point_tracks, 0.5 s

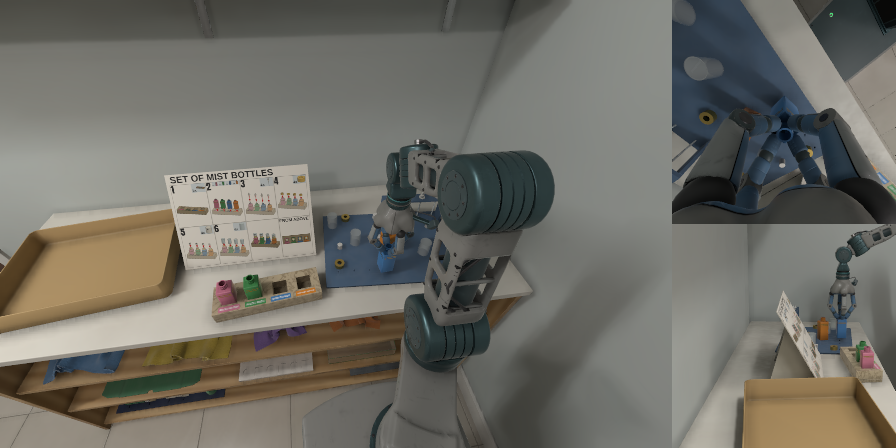R 153 62 785, 0 72 70, -98 15 -16, 20, tips 0 -19 157, 20 0 158, 0 20 158, -19 0 158. Base. Camera 720, 0 -72 -70
0: (394.6, 213.7, 0.702)
1: (394.7, 243.4, 0.788)
2: (381.6, 245.7, 0.782)
3: (0.000, -0.019, 0.157)
4: (0.020, 0.000, 0.158)
5: (0.000, 0.020, 0.158)
6: (-0.019, 0.000, 0.158)
base: (0.000, 0.000, 0.000)

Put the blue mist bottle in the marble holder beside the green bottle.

0: (348.1, 216.0, 0.665)
1: (351.2, 247.5, 0.750)
2: (342.4, 249.1, 0.746)
3: (0.000, -0.004, 0.150)
4: (-0.002, 0.000, 0.145)
5: (0.000, -0.002, 0.145)
6: (0.003, 0.000, 0.145)
